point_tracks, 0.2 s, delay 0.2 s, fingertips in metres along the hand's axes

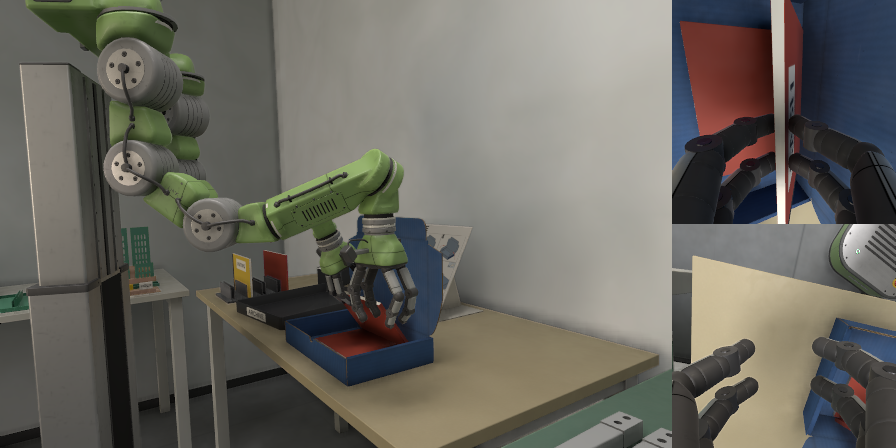R 85 165 808, 5 100 8, -68 -2 73, 46, tips 18 -31 147, 18 31 147, -18 31 147, -18 -31 147. L 52 181 1087, 41 87 27, 78 -49 39, 5, tips 18 10 146, 18 -11 147, -18 -10 147, -18 12 146. Base. Camera 388, -4 -100 -7
0: (379.0, 248.3, 0.799)
1: (395.9, 317.1, 0.784)
2: (368.3, 310.8, 0.832)
3 thumb: (0.018, -0.031, 0.147)
4 index: (0.018, 0.031, 0.147)
5 middle: (-0.018, 0.031, 0.147)
6 ring: (-0.018, -0.031, 0.147)
10: (336.1, 255.3, 1.055)
11: (360.1, 294.4, 1.092)
12: (352.2, 300.1, 1.082)
13 thumb: (0.018, 0.010, 0.146)
14 index: (0.018, -0.011, 0.147)
15 middle: (-0.018, -0.010, 0.147)
16 ring: (-0.018, 0.012, 0.146)
base: (0.000, 0.000, 0.000)

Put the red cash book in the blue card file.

0: (379.2, 248.4, 0.799)
1: (396.1, 317.1, 0.784)
2: (368.4, 310.9, 0.832)
10: (329.2, 266.5, 1.048)
11: (356.0, 303.9, 1.088)
12: (342.0, 313.8, 1.070)
13 thumb: (0.018, 0.024, 0.146)
14 index: (0.018, -0.024, 0.146)
15 middle: (-0.018, -0.024, 0.146)
16 ring: (-0.018, 0.023, 0.146)
